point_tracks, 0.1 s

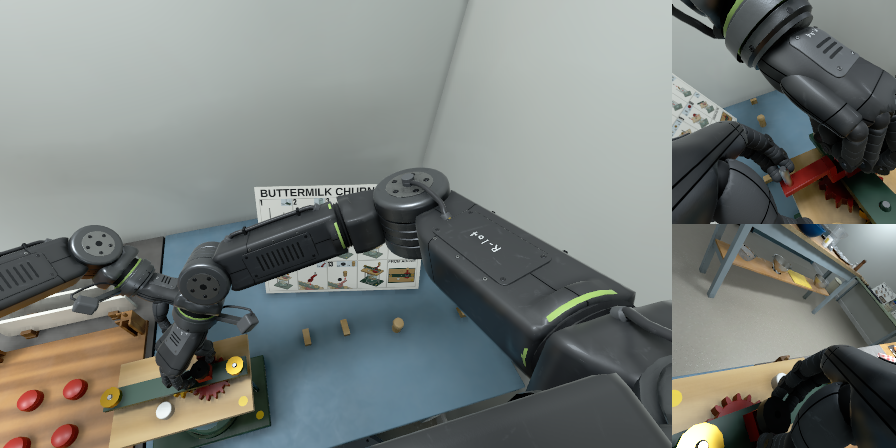R -230 241 531, 0 62 78, -65 60 -47, 26, tips 13 20 105, 20 59 105, 5 58 105, -8 34 55, -18 33 50. L -263 190 567, 11 90 41, -97 19 -15, 40, tips 12 -13 104, 20 -65 106, 5 -66 105, -8 -33 55, -18 -33 50. Base. Camera 809, 0 -62 -79
0: (167.8, 344.0, 0.437)
1: (209.0, 356.2, 0.541)
2: (185.5, 378.6, 0.520)
3: (0.013, 0.020, 0.105)
4: (0.020, 0.059, 0.105)
5: (0.005, 0.058, 0.105)
6: (-0.008, 0.034, 0.055)
7: (-0.018, 0.033, 0.050)
10: (166.1, 272.7, 0.518)
11: (170.6, 332.9, 0.563)
12: (205.4, 325.1, 0.572)
13: (0.012, -0.013, 0.104)
14: (0.020, -0.065, 0.106)
15: (0.005, -0.066, 0.105)
16: (-0.008, -0.033, 0.055)
17: (-0.018, -0.033, 0.050)
base: (0.000, 0.000, 0.000)

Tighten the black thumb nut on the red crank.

0: (168.2, 344.8, 0.437)
1: (203.8, 363.8, 0.534)
2: (192.0, 370.6, 0.528)
3: (0.015, 0.045, 0.097)
4: (0.019, 0.048, 0.102)
5: (0.004, 0.049, 0.101)
6: (-0.008, 0.034, 0.052)
7: (-0.018, 0.033, 0.048)
10: (166.1, 272.8, 0.518)
11: (170.6, 333.0, 0.563)
12: (205.5, 325.1, 0.572)
13: (0.013, -0.013, 0.104)
14: (0.020, -0.065, 0.105)
17: (-0.018, -0.033, 0.049)
